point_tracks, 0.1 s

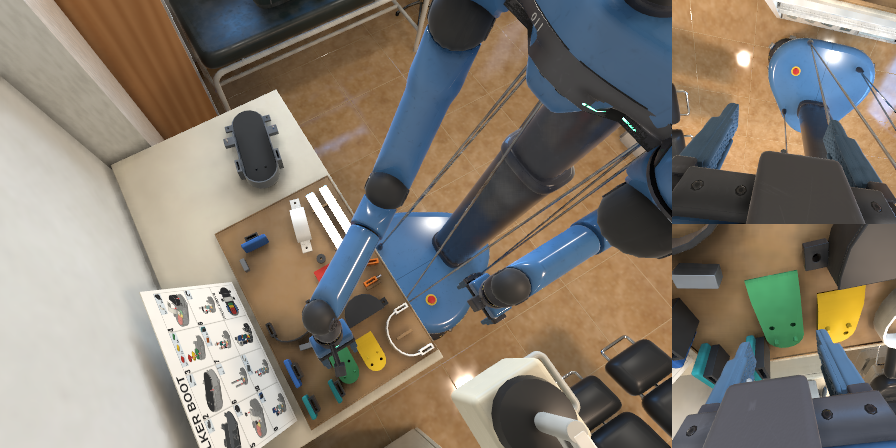R 10 336 989, 20 61 76, 86 -48 16, 68. L 364 205 1003, 1 34 94, -50 -81 30, 94. Base. Camera 1121, -1 -34 -94
0: (329.0, 335.1, 0.897)
1: (324.1, 362.3, 0.982)
2: (353.4, 344.2, 0.995)
10: (490.9, 293.6, 0.890)
11: (460.9, 282.5, 1.020)
12: (487.3, 320.6, 0.986)
base: (0.000, 0.000, 0.000)

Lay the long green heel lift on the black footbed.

0: (333.0, 342.5, 0.897)
1: (327.5, 369.2, 0.981)
2: (356.8, 351.1, 0.995)
10: (491.0, 293.6, 0.890)
11: (461.0, 282.5, 1.020)
12: (487.3, 320.6, 0.986)
base: (0.000, 0.000, 0.001)
